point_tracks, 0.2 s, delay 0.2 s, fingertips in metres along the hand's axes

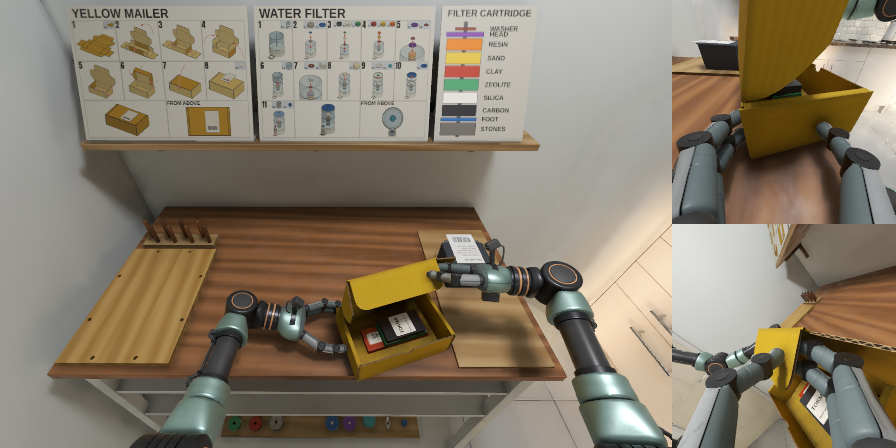R 207 107 639, -98 -5 19, 19 -2 98, 0, tips 0 -7 142, 12 13 145, -12 6 143. L 8 252 717, 96 23 16, -3 66 -75, 81, tips 0 46 151, 12 -52 150, -12 -51 151. Base. Head 0 41. Camera 1563, 0 -75 -66
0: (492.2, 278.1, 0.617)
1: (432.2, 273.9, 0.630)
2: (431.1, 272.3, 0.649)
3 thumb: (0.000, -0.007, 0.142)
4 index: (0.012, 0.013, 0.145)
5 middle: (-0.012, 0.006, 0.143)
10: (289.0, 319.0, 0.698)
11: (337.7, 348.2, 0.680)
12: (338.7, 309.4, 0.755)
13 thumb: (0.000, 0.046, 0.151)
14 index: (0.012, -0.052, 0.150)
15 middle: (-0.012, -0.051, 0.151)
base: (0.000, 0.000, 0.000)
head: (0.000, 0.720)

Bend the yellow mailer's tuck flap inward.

0: (491.4, 278.9, 0.617)
1: (431.7, 275.1, 0.627)
2: (430.2, 272.3, 0.655)
3 thumb: (0.000, -0.014, 0.144)
4 index: (0.012, 0.012, 0.145)
5 middle: (-0.012, 0.014, 0.145)
10: (289.8, 318.9, 0.698)
11: (338.3, 353.5, 0.670)
12: (339.6, 305.0, 0.764)
13 thumb: (0.000, 0.065, 0.146)
14 index: (0.012, -0.064, 0.147)
15 middle: (-0.012, -0.065, 0.147)
